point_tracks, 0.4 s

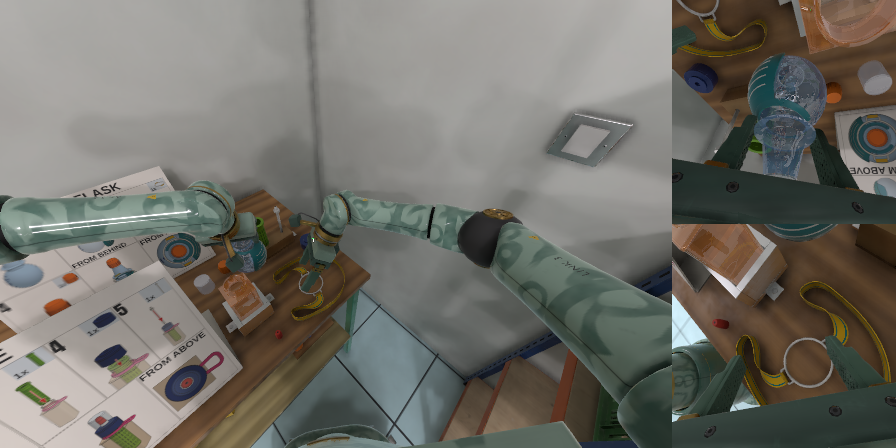R -83 131 601, -46 79 41, -18 -53 83, 88. L -238 42 563, -11 32 94, -97 16 -17, 59. Base. Camera 1392, 0 -71 -71
0: (323.7, 237.5, 0.552)
1: (305.5, 287.2, 0.556)
2: (303.0, 258.4, 0.646)
10: (223.1, 225.0, 0.450)
11: (223.8, 242.6, 0.556)
12: (256.6, 237.1, 0.569)
base: (0.000, 0.000, 0.000)

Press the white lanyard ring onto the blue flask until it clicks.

0: (312.9, 238.9, 0.533)
1: (294.1, 284.9, 0.564)
2: (316.1, 259.6, 0.646)
10: (210.7, 224.1, 0.444)
11: (216.3, 241.3, 0.552)
12: (246.0, 237.0, 0.563)
